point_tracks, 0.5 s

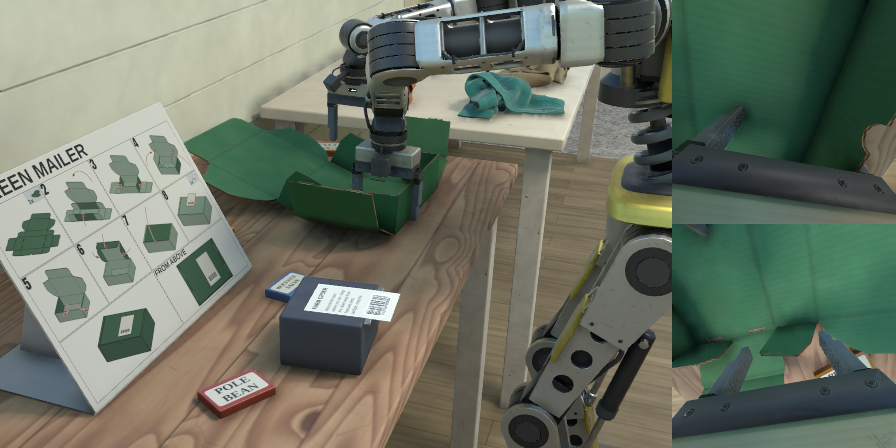R 41 -178 1714, -1 91 41, -92 -17 36, 90. L 94 -30 1557, -1 92 40, 91 17 -37, 102. Base. Camera 612, 0 -92 -40
0: (356.1, 79.7, 1.665)
1: (379.8, 140.4, 1.694)
2: (330.6, 133.3, 1.734)
10: (387.3, 146.2, 1.508)
11: (416.1, 212.5, 1.534)
12: (355.0, 201.9, 1.579)
base: (0.000, 0.000, 0.000)

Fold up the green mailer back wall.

0: (377.1, 78.5, 1.647)
1: (400.7, 139.9, 1.676)
2: (350.5, 132.7, 1.715)
10: (385.3, 150.9, 1.512)
11: (416.3, 216.3, 1.535)
12: (355.4, 207.7, 1.582)
